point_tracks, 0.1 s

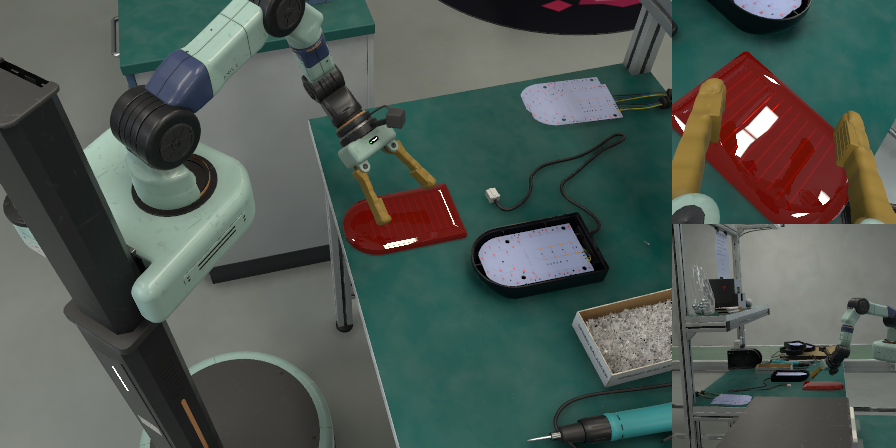R 109 -41 1111, 58 81 10, -72 56 -41, 90. Camera 908, -4 -63 -78
0: (360.5, 135.3, 1.099)
1: (426.6, 179.0, 1.134)
2: (379.7, 216.5, 1.088)

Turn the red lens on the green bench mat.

0: (360.7, 143.0, 1.113)
1: (426.0, 185.9, 1.147)
2: (379.6, 223.3, 1.102)
